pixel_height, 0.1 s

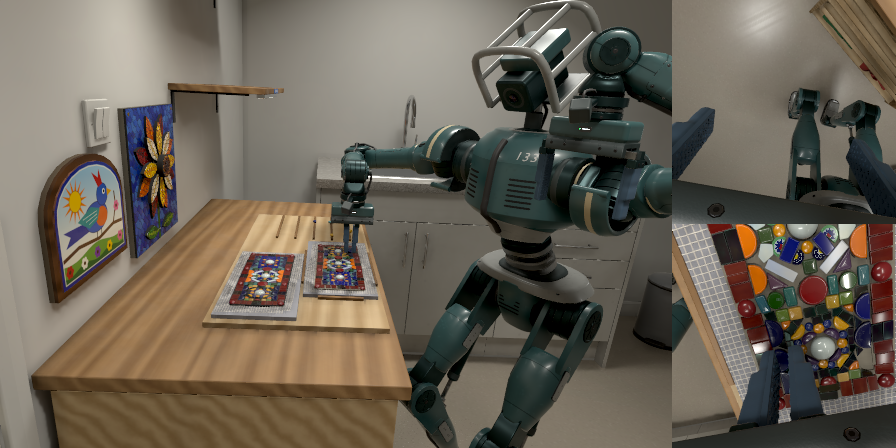R 60 410 1132, 0 100 0, -100 0 -2, 9. L 373 142 647, 0 100 0, -55 0 84, 110. Base. Camera 449, 2 29 96, 100 -5 0

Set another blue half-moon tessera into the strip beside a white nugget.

R349246039500500500515 L577200307 B500500500
